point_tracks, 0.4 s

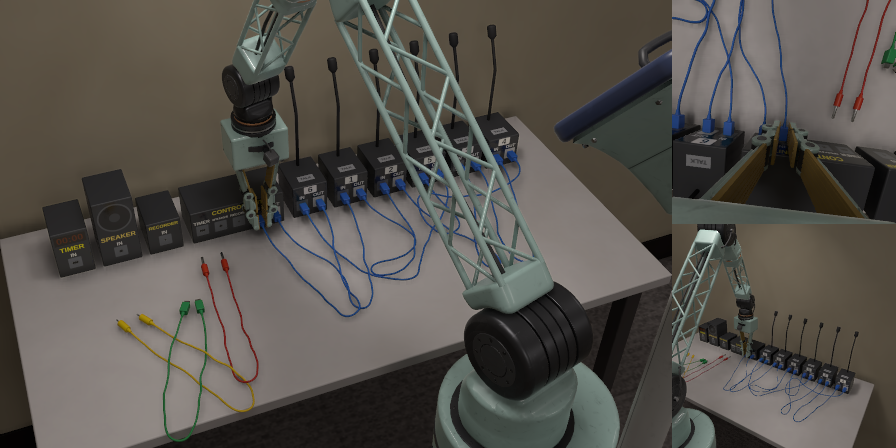R -163 -17 1953, 0 76 65, -93 24 -29, 14. Base. Camera 1317, 0 -76 -65
0: (256.3, 170.8, 1.875)
1: (267.0, 213.3, 1.958)
2: (251.9, 217.1, 1.948)
base: (0.000, 0.000, 0.000)

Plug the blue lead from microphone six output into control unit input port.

0: (255.3, 169.2, 1.881)
1: (262.5, 211.8, 1.964)
2: (253.7, 214.0, 1.958)
